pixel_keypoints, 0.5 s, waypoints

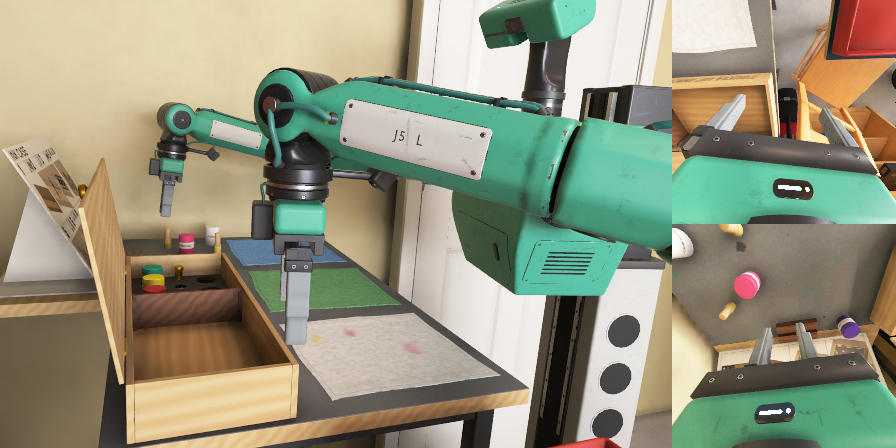R -392 -32 1201, -17 97 15, 36 21 -91, 35. L -47 90 555, -6 98 20, 14 21 -97, 110. Base. Camera 351, 6 -98 -20

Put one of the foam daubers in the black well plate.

R332401574331471575332477579
